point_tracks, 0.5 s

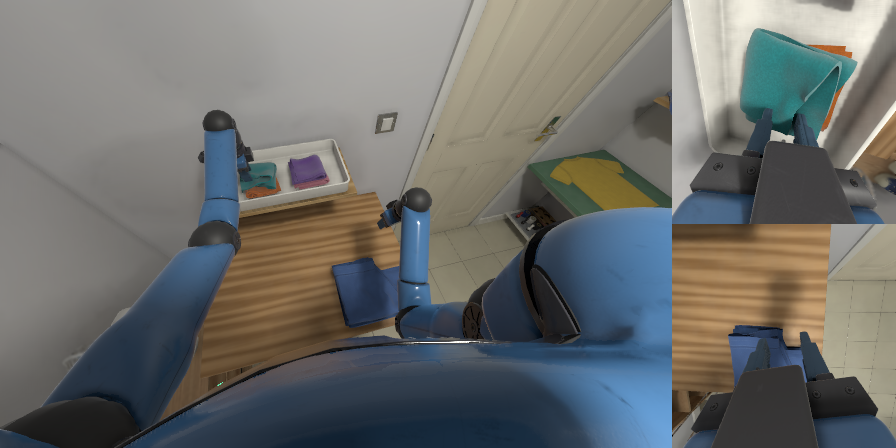R 188 -6 825, -14 25 96, 91 -35 23, 45. L -317 -180 799, -5 35 93, 25 91 -33, 33. Base. Camera 1750, 0 -55 -84
0: (399.6, 211.6, 0.710)
1: (378.5, 224.5, 0.818)
2: (393.5, 218.4, 0.832)
10: (233.6, 150.3, 0.687)
11: (246.9, 178.8, 0.790)
12: (245.2, 166.3, 0.807)
base: (0.000, 0.000, 0.000)

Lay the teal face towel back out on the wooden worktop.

0: (399.6, 211.6, 0.711)
1: (378.4, 224.5, 0.818)
2: (393.5, 218.4, 0.833)
10: (233.7, 149.7, 0.691)
11: (247.0, 179.0, 0.790)
12: (245.9, 169.5, 0.808)
